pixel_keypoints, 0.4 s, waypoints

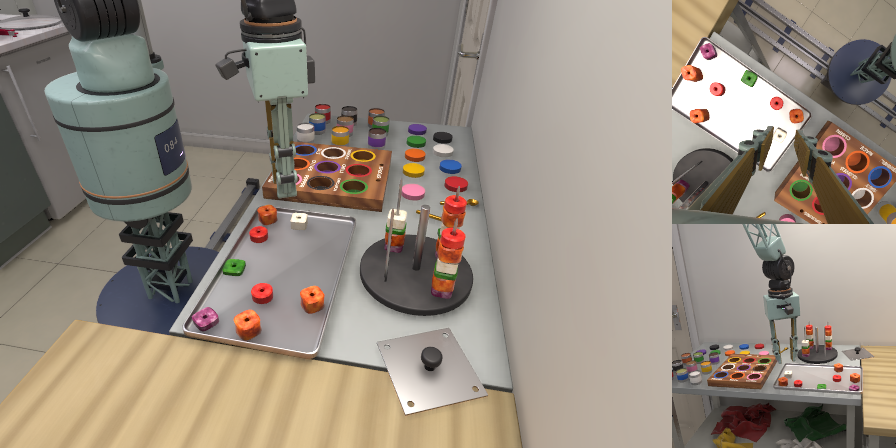R -95 -85 779, 0 81 58, -27 -56 78, 42. Camera 1365, 1 -81 -59

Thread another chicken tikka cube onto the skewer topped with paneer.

R423365552434466551424441544
